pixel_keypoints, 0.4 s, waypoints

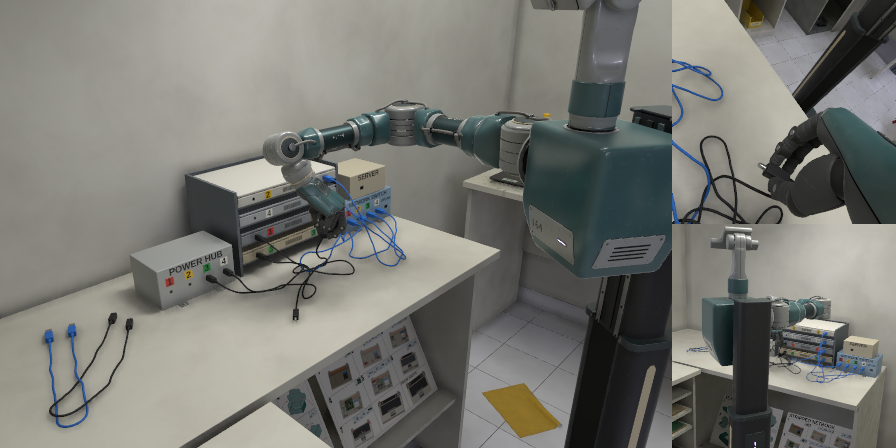R -24 16 1247, -8 83 56, 96 21 -17, 8, tips 15 36 124, 23 59 125, 6 59 125, -10 43 56, -22 42 51. Base. Camera 639, -1 -92 -38

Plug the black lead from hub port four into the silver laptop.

R483434505469501495478502503t502521492i498490496m500490495r500500500l501500500 B500500500
